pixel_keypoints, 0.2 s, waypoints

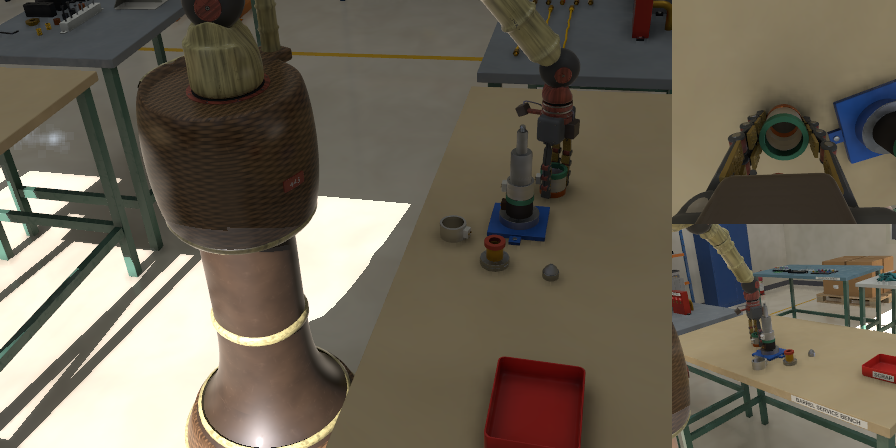R 491 -93 1797, 10 83 55, -60 49 -64, 57. Base. Camera 978, -9 -83 -55

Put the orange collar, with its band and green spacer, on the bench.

R717368500723424504705453496 B500500500
